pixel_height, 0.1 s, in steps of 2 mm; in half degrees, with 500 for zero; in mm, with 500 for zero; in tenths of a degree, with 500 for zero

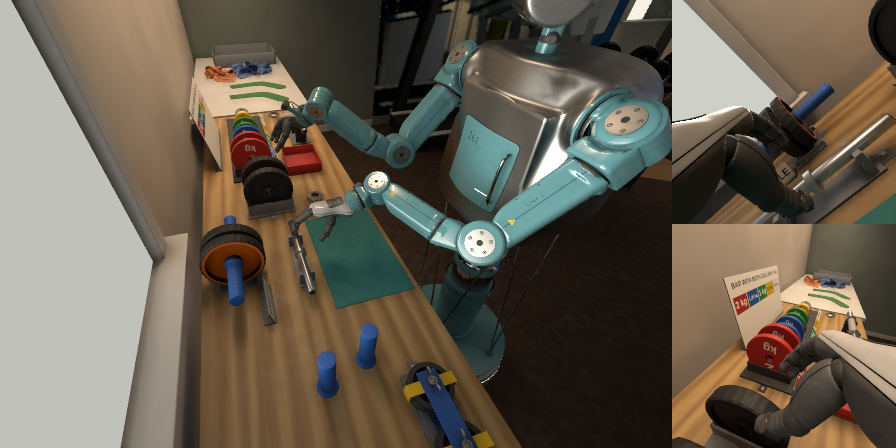R -194 472 962, -55 82 -17, -29 0 96, 62, tips 15 8 124, 21 85 126, 4 85 125. L -69 579 637, -45 88 -14, 85 47 26, 65, tips 15 -7 125, 21 -87 126, 4 -87 126. Base. Camera 1479, 0 65 76, 100 0 0

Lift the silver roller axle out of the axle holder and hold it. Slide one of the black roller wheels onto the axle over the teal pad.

R275142503500500500501t500500500i500500500m500500500 L309233449500500500501t500500500i500500500m500501500 B500500500
